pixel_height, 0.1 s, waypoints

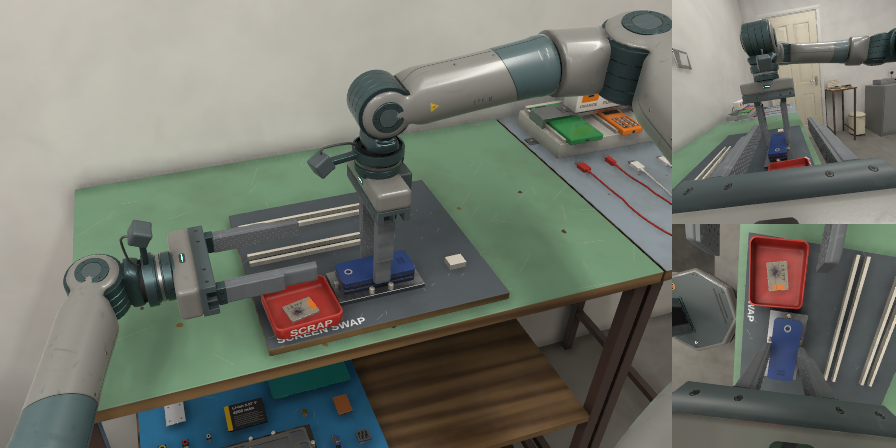R 50 618 732, 0 100 0, -29 0 96, 47. L -58 540 667, 96 0 29, 29 0 -96, 85. Base. Camera 671, -1 60 80, 100 1 0

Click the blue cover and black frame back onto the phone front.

R374261054500500501517 L297249131500500500500 B500500500
